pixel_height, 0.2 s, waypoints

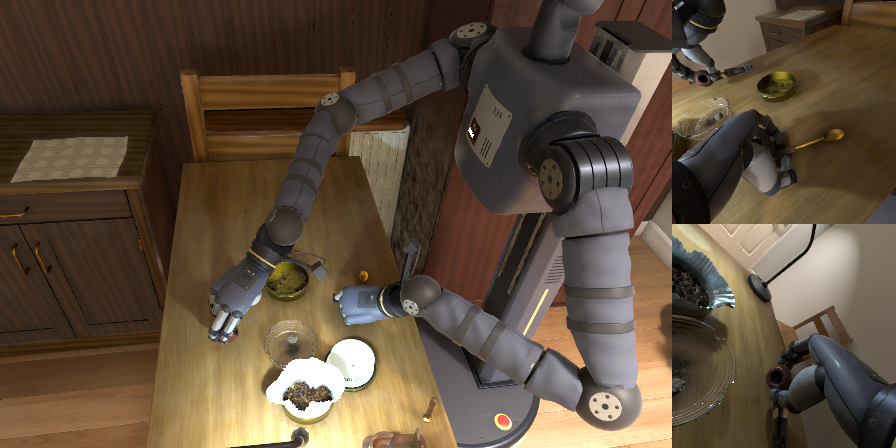R -164 764 547, -37 92 -11, -39 -26 -88, 35, tips 14 21 124, 23 70 125, 6 71 125, -10 43 56, -22 42 51. L 91 823 659, 5 90 43, 99 0 -11, 10, tips 18 -29 106, 17 -65 108, 6 -43 74, -10 -39 65, -22 -40 59. Camera 822, 3 67 75, 100 -5 0

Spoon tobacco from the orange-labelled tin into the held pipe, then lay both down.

R227329055500500500485t504535488i498482494m499484494r500500500l501499501 L359302012501500500499t500500501i500500500m500500500r500499501l501500501
